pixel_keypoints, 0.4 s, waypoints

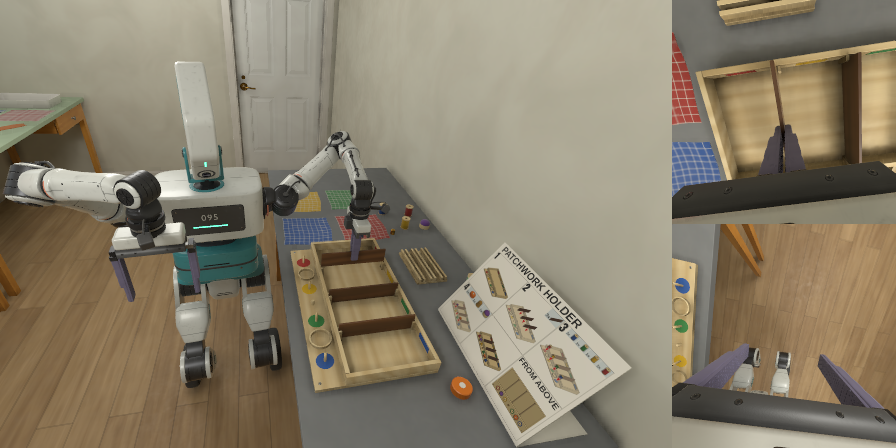R -395 152 790, -7 84 53, -96 9 -27, 128. L 63 111 1205, -7 84 53, 22 54 -82, 5. Base. Camera 803, 7 -84 -53

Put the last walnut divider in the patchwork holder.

R318534500 L520506504517550507516546500 B500500500
